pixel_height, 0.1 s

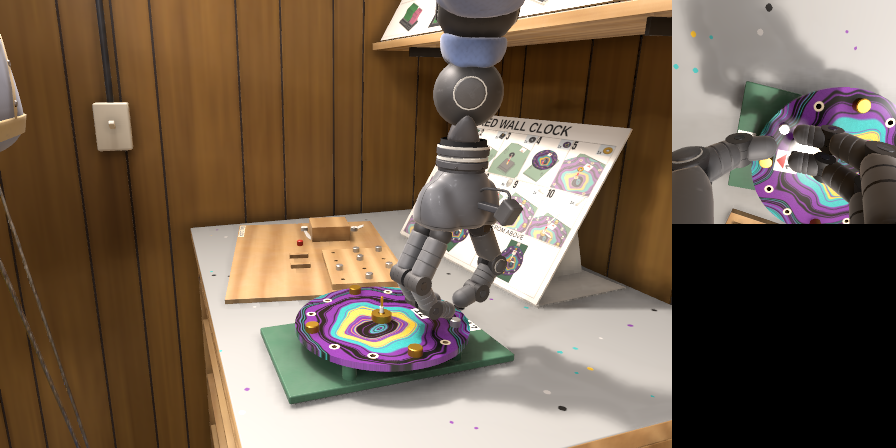R 142 278 604, -2 100 -1, -88 -2 -48, 13, tips 0 -19 158, 15 19 160, -15 16 159. Camera 337, 0 27 96, 100 0 0

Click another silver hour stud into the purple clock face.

R433290071500500500501t500500501i500500500m500502501
